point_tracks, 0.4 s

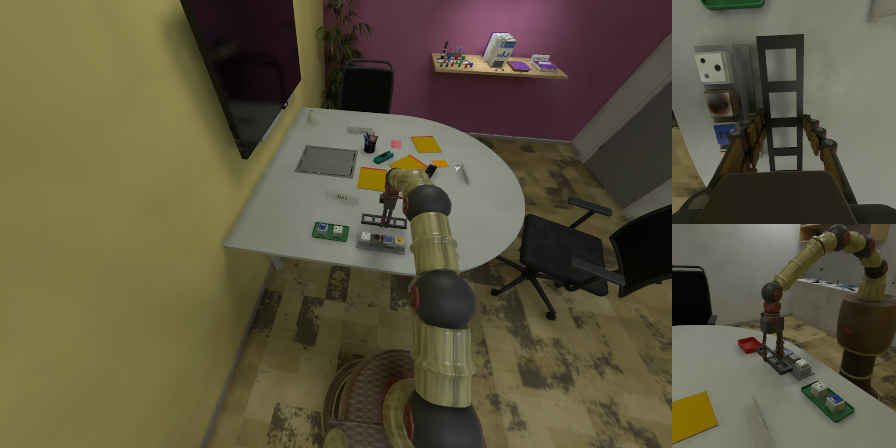R 252 -24 1163, 0 62 78, 17 -77 62, 58. Camera 984, 0 -61 -79
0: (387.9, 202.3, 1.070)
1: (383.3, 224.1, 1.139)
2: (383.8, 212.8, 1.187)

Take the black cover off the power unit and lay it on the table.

0: (386.0, 208.4, 1.112)
1: (381.8, 228.2, 1.186)
2: (382.3, 218.3, 1.228)
